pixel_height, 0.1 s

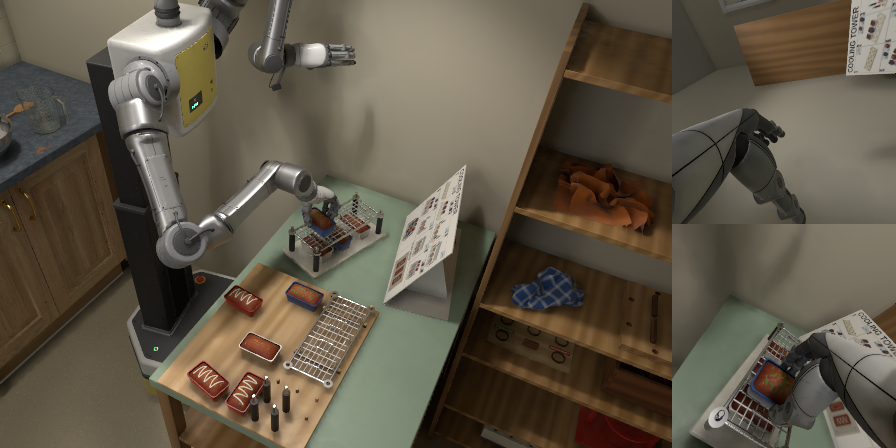R 17 1089 1265, 0 100 0, 73 0 68, 49, tips 13 18 134, 25 84 136, 7 84 135, -11 84 132. L 42 730 1573, 53 37 76, -84 35 42, 104, tips 9 10 133, 25 -112 135, 6 -113 135, -11 -113 131. Camera 1245, 4 66 75, 100 -7 0

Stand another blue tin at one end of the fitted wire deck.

R316220144500500500485t500515498i499492499m500496499r500498500 L333061515
